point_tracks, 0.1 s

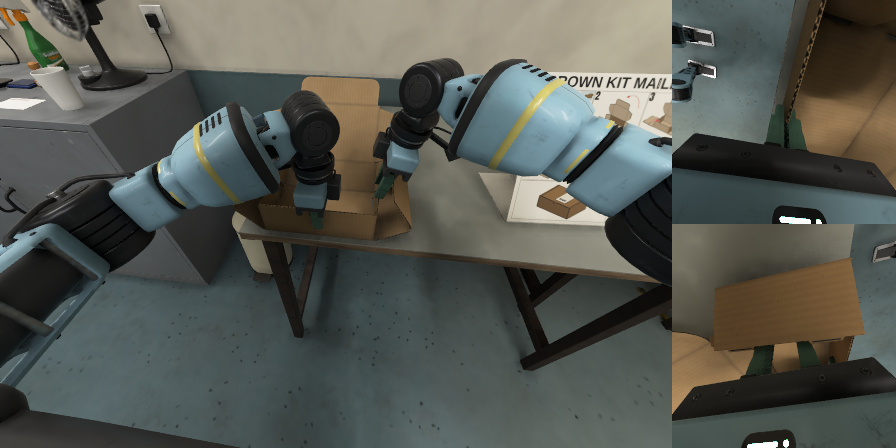R 95 -80 529, -21 57 79, -12 79 -60, 30. L -37 -6 511, 0 65 76, 13 -75 65, 3. Base. Head 8 47. Camera 1214, 0 -69 -73
0: (404.1, 137.6, 0.434)
1: (379.8, 177.2, 0.544)
2: (379.5, 193.7, 0.514)
10: (313.1, 173.1, 0.420)
11: (318.2, 216.1, 0.518)
12: (316.2, 224.3, 0.504)
base: (0.000, 0.000, 0.000)
head: (0.133, 0.817)

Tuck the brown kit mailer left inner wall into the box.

0: (402.1, 139.5, 0.448)
1: (379.1, 182.6, 0.551)
2: (379.0, 196.2, 0.520)
10: (314.1, 174.0, 0.426)
11: (318.2, 218.0, 0.522)
12: (316.5, 225.2, 0.508)
